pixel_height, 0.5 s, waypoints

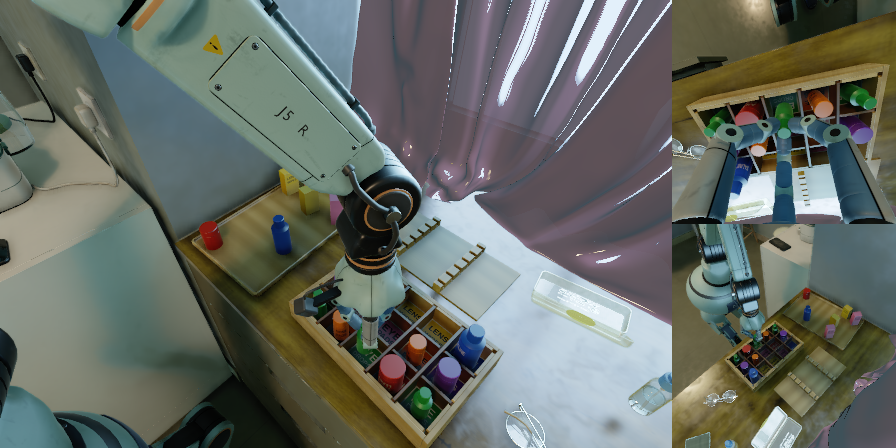R 32 472 288, 0 100 -1, 0 1 100, 11, tips 0 -14 146, 12 7 146, -11 7 146. Base. Camera 573, -2 68 73, 100 3 0

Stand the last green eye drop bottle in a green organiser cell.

R365336070500500501489t500500500i499500500m501499500 B500500500
